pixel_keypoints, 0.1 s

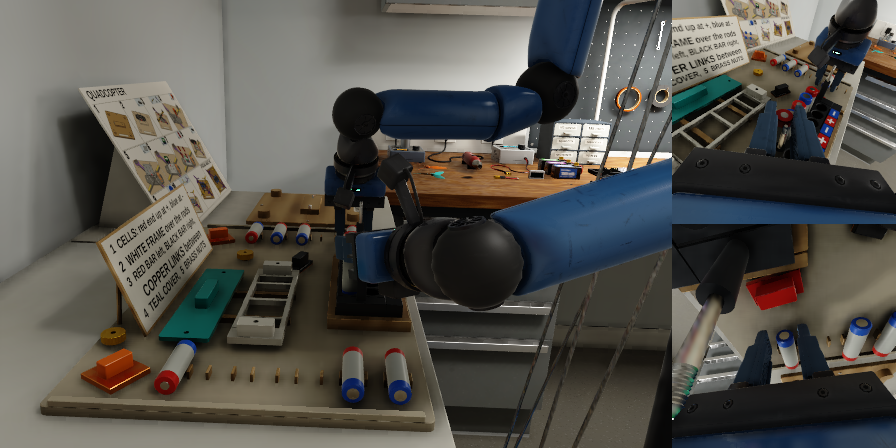R 29 18 908, -1 80 60, -100 -3 2, 33. L 22 27 650, -43 -3 90, 90 -10 43, 20. Base. Camera 312, 3 -96 -29

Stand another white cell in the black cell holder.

R518432504531522503501520503 L570561507524546499510549512 B500500500
